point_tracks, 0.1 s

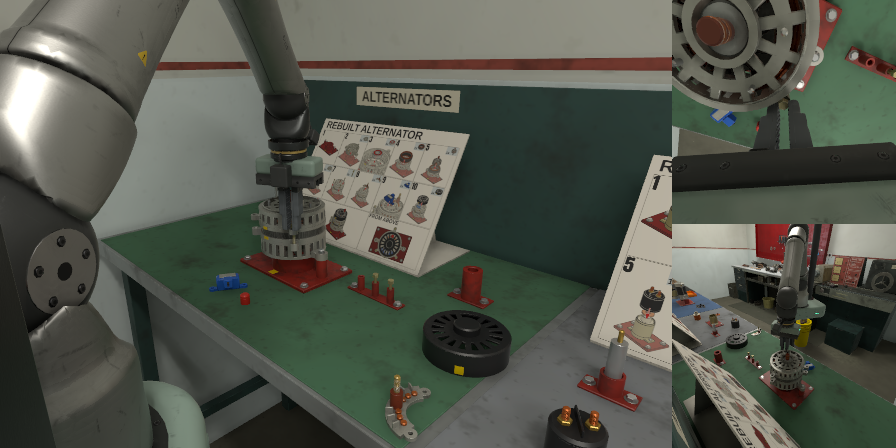R -81 -2 866, 1 95 32, 94 10 -32, 9. Base. Camera 404, -1 -95 -32
0: (287.9, 156.6, 0.827)
1: (283.6, 221.0, 0.871)
2: (298.0, 222.6, 0.862)
base: (0.000, 0.000, 0.000)

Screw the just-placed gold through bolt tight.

0: (288.5, 156.1, 0.827)
1: (282.8, 220.7, 0.869)
2: (299.4, 221.9, 0.862)
